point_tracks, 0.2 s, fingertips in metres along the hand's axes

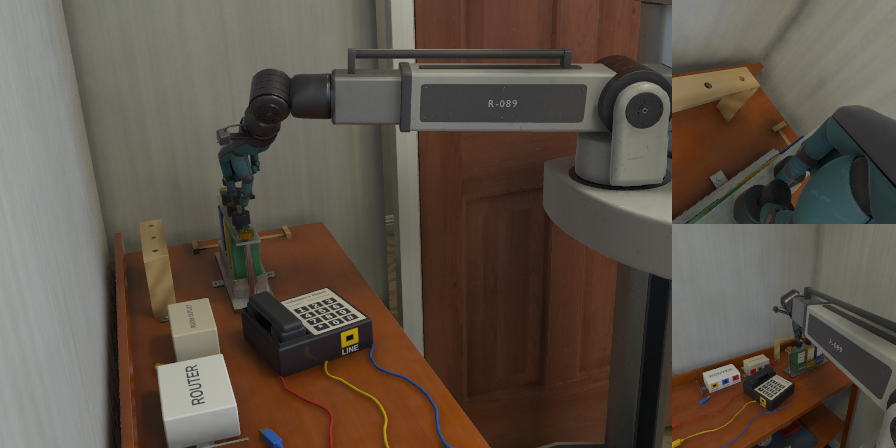R -174 -49 1421, 5 92 38, -60 -28 75, 0, tips 15 35 122, 15 67 123, 7 32 70, -8 28 64, -17 31 56. Base. Camera 666, -7 -93 -37
0: (232.1, 131.9, 1.375)
1: (241.4, 197.5, 1.413)
2: (235.8, 194.7, 1.428)
3 thumb: (0.015, 0.035, 0.122)
4 index: (0.015, 0.067, 0.123)
5 middle: (0.007, 0.032, 0.070)
6 ring: (-0.008, 0.028, 0.064)
7 little: (-0.017, 0.031, 0.056)
base: (0.000, 0.000, 0.000)

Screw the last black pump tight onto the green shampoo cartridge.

0: (230.6, 132.1, 1.374)
1: (239.2, 198.0, 1.412)
2: (237.2, 194.4, 1.429)
3 thumb: (0.016, 0.041, 0.120)
4 index: (0.017, 0.060, 0.121)
6 ring: (-0.008, 0.028, 0.063)
7 little: (-0.017, 0.031, 0.057)
